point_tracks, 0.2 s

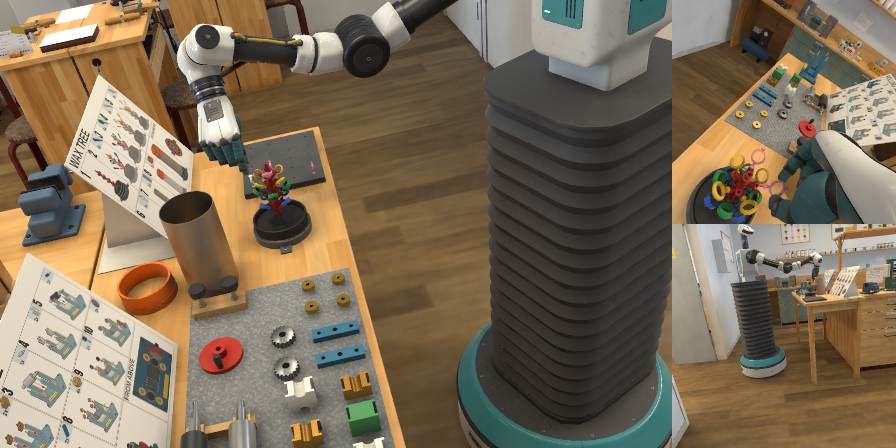R -180 -116 1239, 28 75 60, 13 59 -80, 6, tips 15 32 124, 15 63 125, 7 44 67, -10 41 60, -21 41 54. Base. Camera 1657, -16 -78 -60
0: (219.3, 111.2, 1.167)
1: (242.9, 160.2, 1.250)
2: (243.2, 167.2, 1.229)
3: (0.015, 0.032, 0.124)
4: (0.015, 0.063, 0.125)
5: (0.007, 0.044, 0.067)
6: (-0.010, 0.041, 0.060)
7: (-0.021, 0.041, 0.054)
base: (0.000, 0.000, 0.000)

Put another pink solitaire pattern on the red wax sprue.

0: (221.5, 112.4, 1.170)
1: (245.0, 162.1, 1.250)
2: (245.2, 167.3, 1.234)
3: (0.015, 0.035, 0.123)
4: (0.016, 0.060, 0.124)
5: (0.007, 0.044, 0.068)
7: (-0.021, 0.040, 0.053)
